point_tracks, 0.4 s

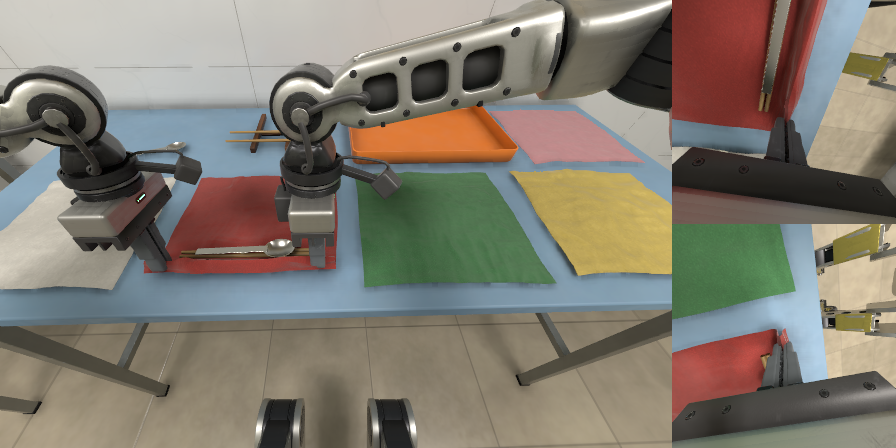R -26 48 376, 0 78 63, 2 63 -78, 2. L -255 52 373, 0 78 63, 3 63 -78, 2. Base. Head 0 49. Camera 344, 0 -66 -75
0: (312.4, 184.0, 0.301)
1: (317.2, 250.7, 0.385)
2: (316.7, 261.6, 0.368)
10: (113.1, 187.3, 0.297)
11: (154.1, 265.0, 0.364)
12: (161.8, 253.8, 0.381)
base: (0.000, 0.000, 0.000)
head: (0.000, 0.849)

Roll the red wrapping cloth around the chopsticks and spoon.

0: (313.3, 163.5, 0.323)
1: (317.4, 240.8, 0.388)
2: (316.8, 249.2, 0.368)
10: (127.8, 166.5, 0.319)
11: (154.5, 252.6, 0.365)
12: (163.7, 243.9, 0.385)
head: (-0.001, 0.850)
